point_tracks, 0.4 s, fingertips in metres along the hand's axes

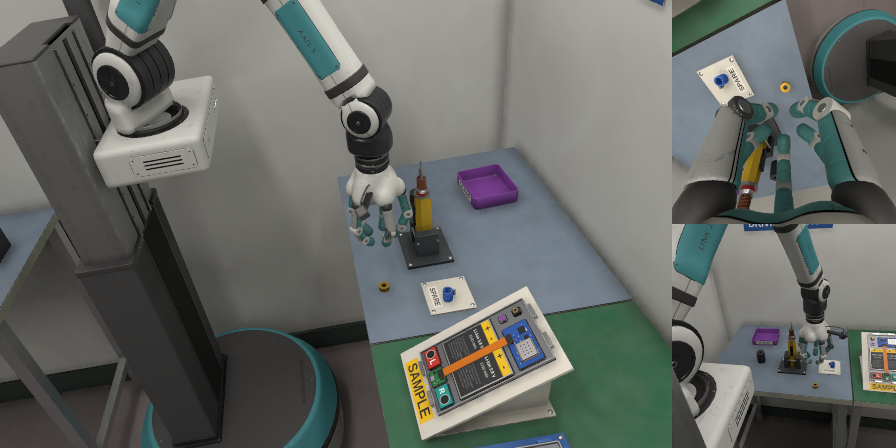R 84 16 1018, 14 79 59, -35 -52 78, 34, tips 0 -25 147, 24 -8 147, 15 20 147, -15 20 147, -24 -8 147. Camera 776, -14 -79 -60
0: (373.2, 178.7, 0.947)
1: (385.2, 239.2, 0.998)
2: (373.4, 224.2, 1.039)
3 thumb: (0.000, -0.025, 0.147)
4 index: (0.024, -0.008, 0.147)
5 middle: (0.015, 0.020, 0.147)
6 ring: (-0.015, 0.020, 0.147)
7 little: (-0.024, -0.008, 0.147)

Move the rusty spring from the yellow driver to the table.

0: (380.0, 122.7, 0.909)
1: (391.2, 188.8, 0.959)
2: (380.5, 174.6, 1.001)
4 index: (0.023, -0.008, 0.147)
7 little: (-0.024, -0.007, 0.147)
